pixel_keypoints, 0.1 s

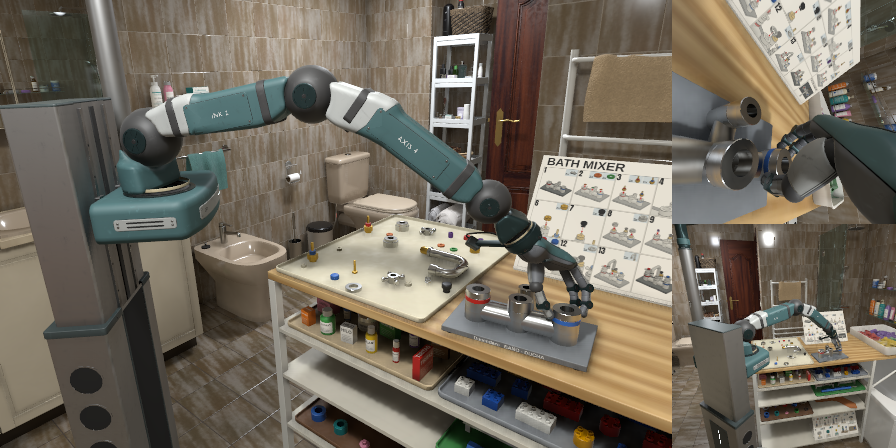R 399 153 794, 16 98 -13, 95 -12 27, 40, tips 22 24 123, 25 81 126, 5 78 128. Base. Camera 1359, -4 -95 -31

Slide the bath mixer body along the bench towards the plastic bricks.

R708528505705633501741621508t498487500i500507499m501509498
